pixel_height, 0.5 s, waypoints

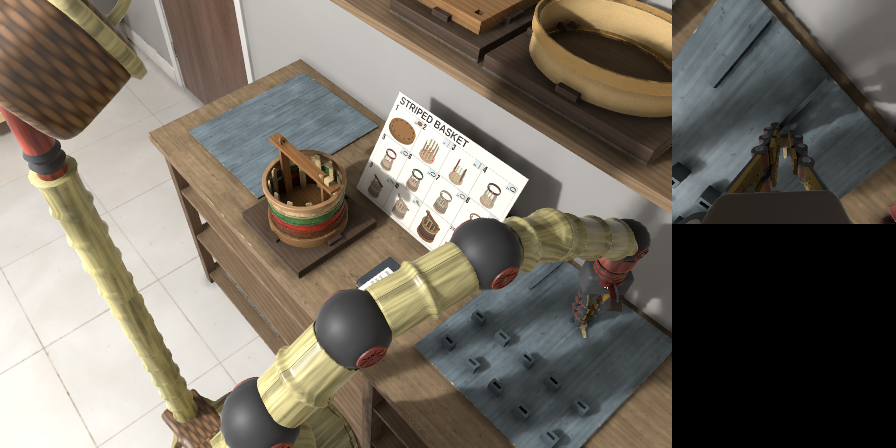R 534 1184 705, 0 100 0, 100 0 -8, 13. Base. Camera 1223, -2 77 64, 100 3 0

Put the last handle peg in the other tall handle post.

R566296077499494500487 B500500500
